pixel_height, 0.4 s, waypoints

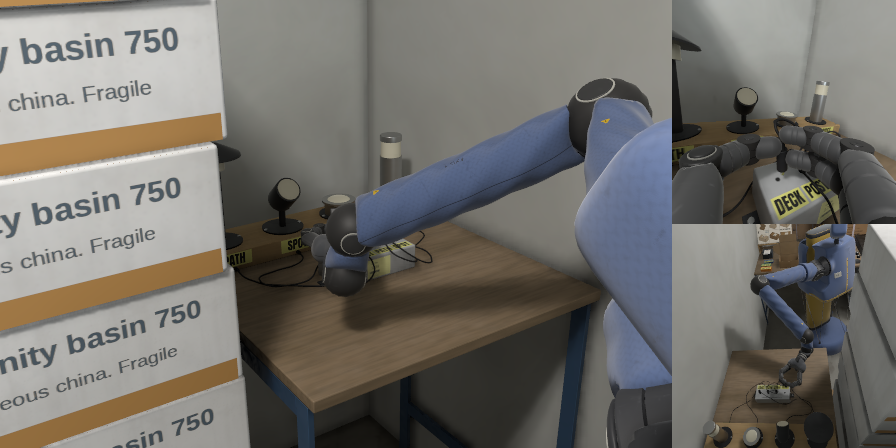R -8 543 1372, -4 5 100, 100 -6 5, 0, tips 0 -14 159, 15 4 160, -15 13 161. Base. Camera 671, -1 37 93, 100 2 0

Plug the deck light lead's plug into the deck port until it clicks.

R335229111505500501500t500510494i500492495m500489494 B500500500
